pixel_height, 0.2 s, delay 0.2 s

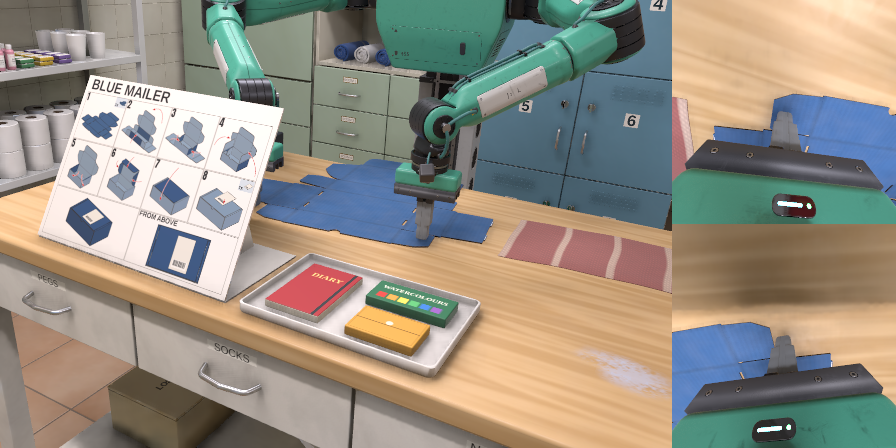R -148 449 1185, 0 100 1, -93 0 37, 0. L 180 449 1053, 0 100 1, -93 0 37, 0. Base. Camera 468, 2 39 92, 100 -4 0

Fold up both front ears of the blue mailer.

R254204006500499500500 L421237006500500500500 B500500500
